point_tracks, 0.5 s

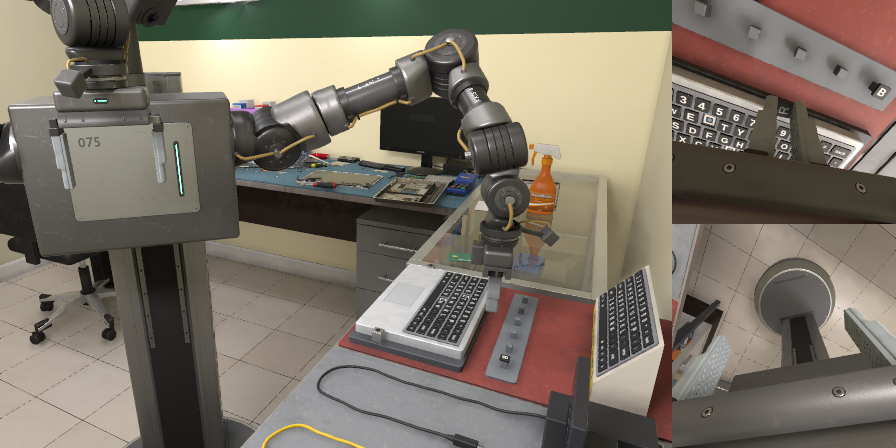R -311 -67 690, 1 94 33, -97 9 -24, 110. L 288 144 900, 1 94 33, -30 31 -90, 14. Base. Camera 1304, -1 -94 -33
0: (101.3, 87.8, 0.650)
1: (163.7, 172.6, 0.706)
2: (64.8, 178.9, 0.674)
10: (498.1, 240.4, 0.861)
11: (491.2, 305.4, 0.885)
12: (491.4, 296.9, 0.916)
base: (0.000, 0.000, 0.000)

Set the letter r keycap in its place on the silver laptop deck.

0: (101.6, 87.7, 0.650)
1: (163.9, 172.5, 0.706)
2: (65.0, 178.8, 0.674)
10: (483.0, 231.1, 0.906)
11: (472.6, 289.9, 0.943)
12: (481.6, 288.4, 0.949)
